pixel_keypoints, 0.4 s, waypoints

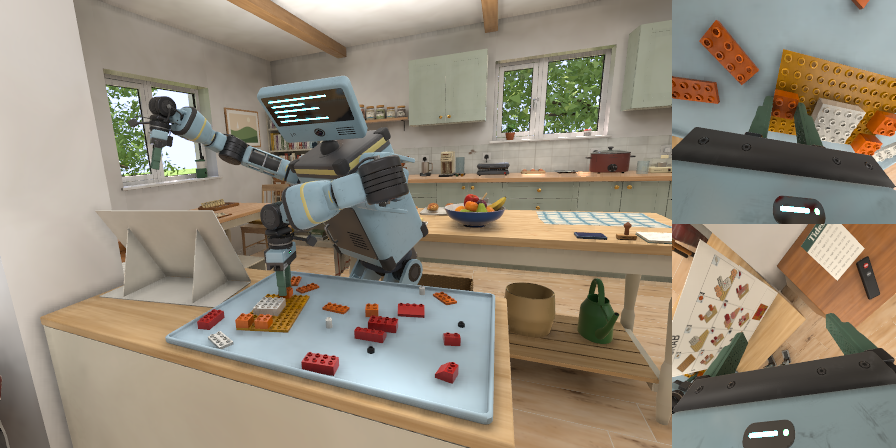R -645 -208 1239, -17 98 8, -50 -16 85, 110. L -142 179 967, 6 98 20, -19 21 -96, 31. Base. Camera 407, -5 -98 -21

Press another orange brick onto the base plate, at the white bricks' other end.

R324361500 L445537500447600516449596486 B500500500
